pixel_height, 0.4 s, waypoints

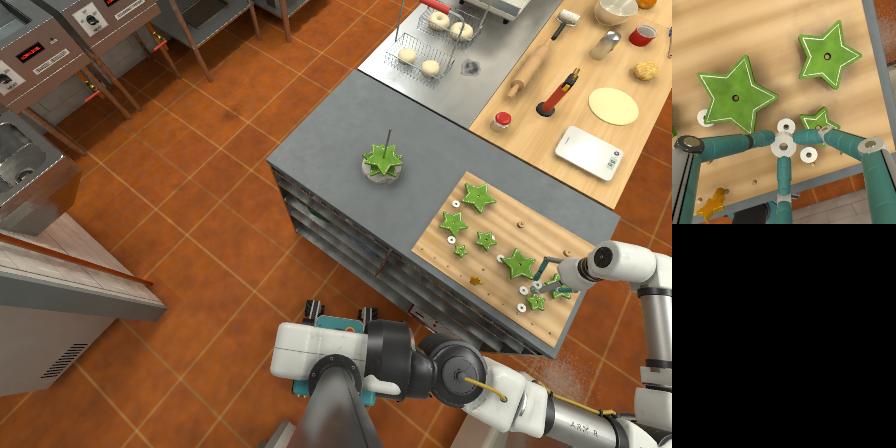R 608 931 163, 1 100 0, 5 0 -100, 22, tips 0 -17 199, 15 9 199, -15 9 199. Base. Camera 1027, -1 93 36, 100 1 0

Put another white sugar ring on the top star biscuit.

R502242146500500501485t500505499i493496497m508495497 B500500500
